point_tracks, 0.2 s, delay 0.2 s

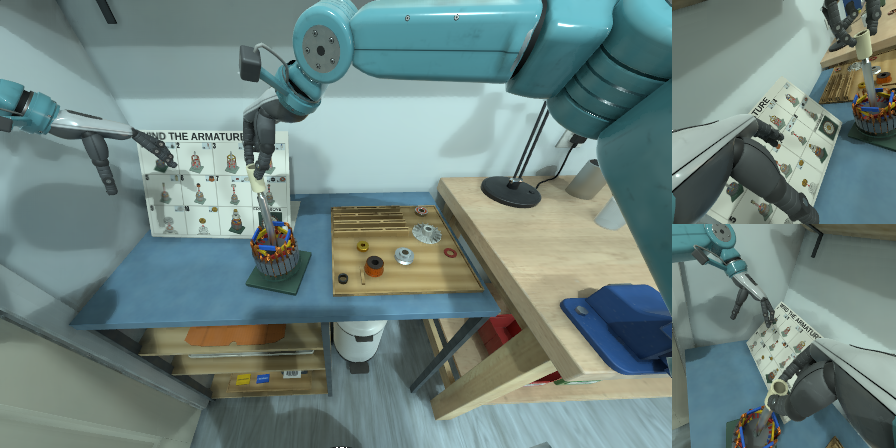R -141 -98 391, -31 83 45, -60 -54 59, 9, tips 15 31 124, 15 65 125, 6 45 63. L -402 -103 467, 15 75 65, -57 60 -56, 96, tips 15 12 123, 21 -106 124, 4 -106 125. Base. Head -12 42. Camera 1303, 0 -74 -67
0: (265.7, 90.9, 0.336)
1: (257.2, 170.1, 0.382)
2: (250.8, 163.5, 0.399)
3: (0.015, 0.031, 0.124)
4: (0.015, 0.065, 0.125)
5: (0.006, 0.045, 0.063)
10: (93.1, 112.2, 0.389)
11: (110.3, 187.9, 0.434)
12: (169.4, 161.4, 0.499)
13: (0.015, 0.012, 0.123)
14: (0.021, -0.106, 0.124)
15: (0.004, -0.106, 0.125)
base: (0.000, 0.000, 0.000)
head: (-0.209, 0.734)

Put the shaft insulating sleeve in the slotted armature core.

0: (268.7, 104.9, 0.349)
1: (259.0, 178.9, 0.397)
2: (254.7, 174.2, 0.409)
3: (0.015, 0.039, 0.121)
4: (0.017, 0.056, 0.123)
5: (0.006, 0.044, 0.064)
10: (93.2, 112.2, 0.389)
11: (110.3, 187.9, 0.434)
12: (169.4, 161.3, 0.499)
